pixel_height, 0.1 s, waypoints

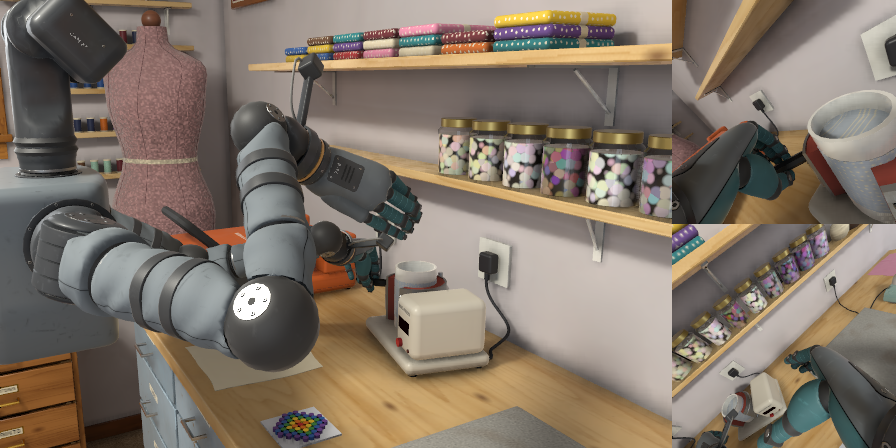R 50 161 867, 18 47 86, 92 23 -32, 96, tips 15 -12 123, 21 106 124, 4 106 125, -13 107 122, -28 104 102. L 70 411 1254, 25 90 35, -27 41 -87, 7, tips 15 -37 124, 20 -60 125, 5 -58 126, -13 -59 122, -28 -56 109. Camera 508, 0 22 97, 100 0 0

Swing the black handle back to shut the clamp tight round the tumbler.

R372196347500500500500 L371282098500500500493t502490497i501505498m500505498r500503499l500500500
